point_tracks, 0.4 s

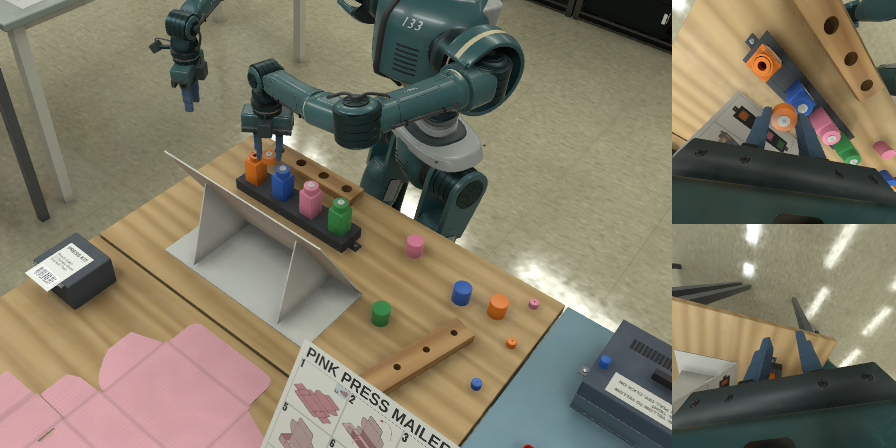R -357 -302 1772, -3 72 69, 19 -67 71, 33. L -154 -162 1649, -3 72 69, 99 9 -5, 34. Base. Camera 2050, 4 -71 -70
0: (185.7, 58.4, 1.689)
1: (187.6, 107.0, 1.753)
2: (194.7, 95.2, 1.791)
10: (266.3, 109.6, 1.566)
11: (279.8, 153.9, 1.648)
12: (256.6, 152.0, 1.650)
base: (0.000, 0.000, 0.000)

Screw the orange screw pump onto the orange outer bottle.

0: (185.7, 58.2, 1.689)
1: (187.6, 106.9, 1.753)
2: (194.7, 95.1, 1.791)
10: (253.6, 97.2, 1.612)
11: (259.6, 139.5, 1.696)
12: (251.2, 140.3, 1.693)
